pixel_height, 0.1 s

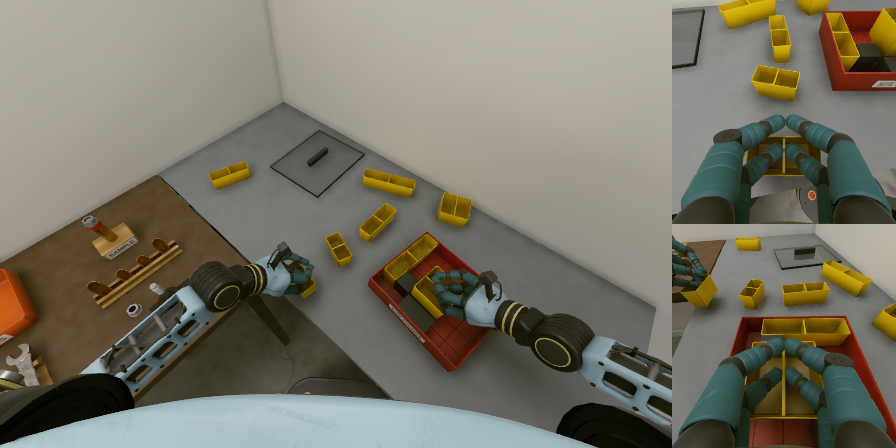R 233 567 223, -54 55 64, 77 1 64, 0, tips 19 -6 131, 19 7 131, -19 7 131, -19 -8 131. L -80 589 268, 56 69 45, 62 0 -78, 0, tips 19 9 130, 19 -7 129, -19 -8 131, -19 8 131. Base. Head 3 56. Camera 673, 0 83 56, 100 0 0

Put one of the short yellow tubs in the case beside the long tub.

R438285099500500500500t500502499i500496498m500496499r500504498 L302269084t500489495i500516492m500520489r500480489 B500500500 E500500
